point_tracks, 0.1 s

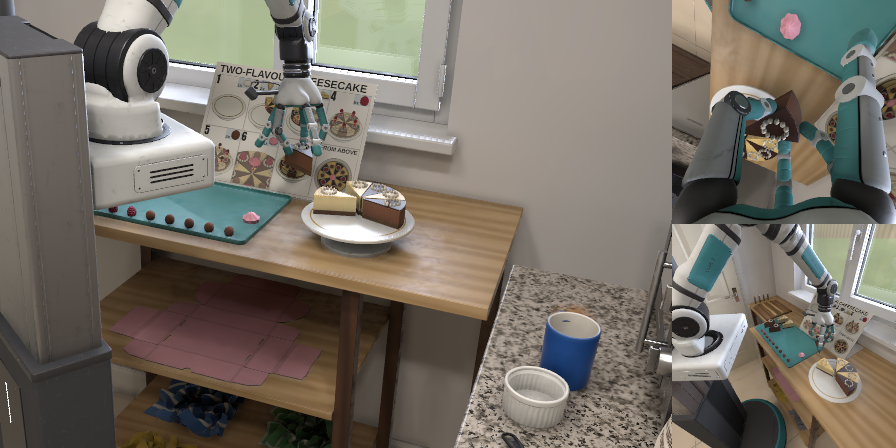R -80 -166 1730, 2 97 23, 74 -17 65, 41, tips 0 -28 147, 99 -33 140, 16 23 147, -17 24 147, -98 -32 140. Base. Camera 727, 6 -91 -41
0: (296.5, 89.9, 1.702)
1: (287.1, 147.6, 1.710)
2: (308.8, 144.6, 1.750)
3: (0.000, -0.028, 0.147)
4: (0.099, -0.033, 0.140)
5: (0.016, 0.023, 0.147)
6: (-0.017, 0.024, 0.147)
7: (-0.098, -0.032, 0.140)
base: (0.000, 0.000, 0.000)

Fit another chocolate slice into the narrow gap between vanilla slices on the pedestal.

0: (319.0, 94.5, 1.695)
1: (315.4, 152.3, 1.707)
2: (329.1, 149.0, 1.742)
3: (0.000, -0.023, 0.145)
4: (0.104, -0.034, 0.136)
5: (0.014, 0.020, 0.145)
6: (-0.014, 0.020, 0.145)
